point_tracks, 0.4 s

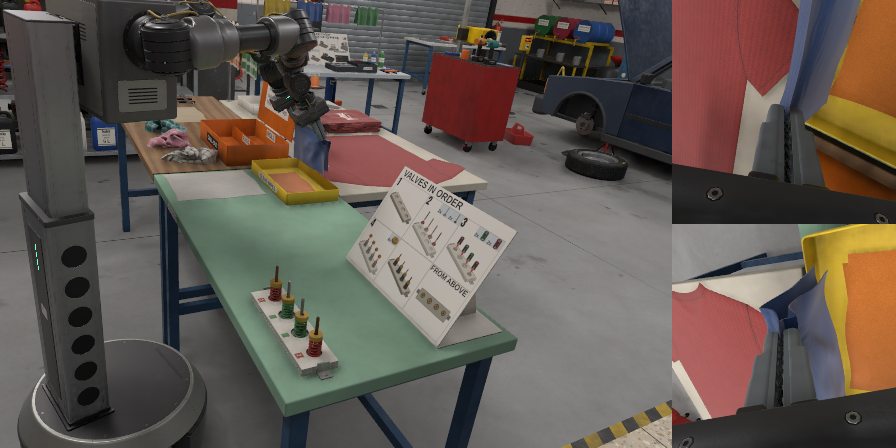R -49 -297 1812, 36 73 59, -81 55 -20, 2. L -142 -379 1969, 36 72 59, -81 55 -19, 3. Base. Camera 697, 11 -91 -41
0: (306.8, 104.6, 1.742)
1: (323.2, 133.3, 1.814)
2: (317.8, 136.8, 1.810)
10: (282.9, 91.4, 1.898)
11: (293.9, 121.4, 1.966)
12: (298.9, 118.2, 1.971)
base: (0.000, 0.000, 0.000)

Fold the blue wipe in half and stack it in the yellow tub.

0: (308.3, 104.8, 1.753)
1: (325.0, 132.9, 1.826)
2: (320.0, 136.3, 1.822)
10: (284.4, 91.2, 1.909)
11: (295.7, 120.9, 1.978)
12: (300.9, 117.5, 1.982)
